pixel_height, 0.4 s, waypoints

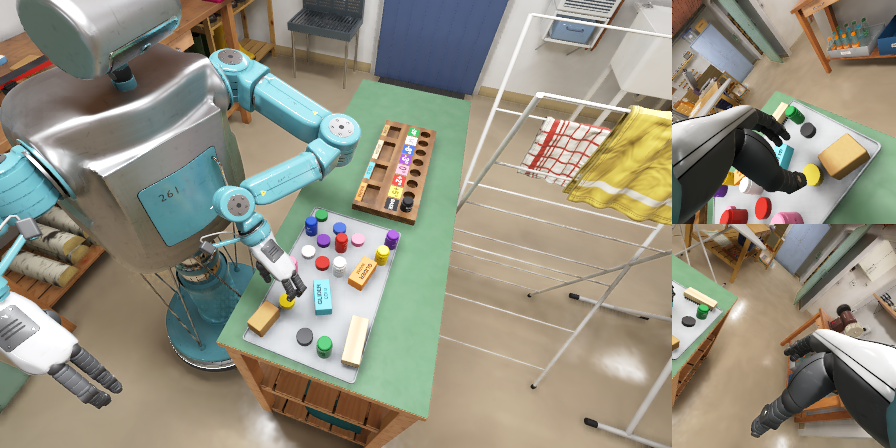R -320 489 140, 0 100 0, 81 0 -58, 96, tips 15 -12 123, 21 106 124, 4 106 125. L -96 682 364, 0 100 0, -84 0 55, 54, tips 15 -12 125, 24 -81 126, 6 -82 125. Base. Camera 797, 3 78 63, 100 -4 0

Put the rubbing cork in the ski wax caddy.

R084362307500500500500 L260305090500501500499t500500500i500500500m500500500 B500500500
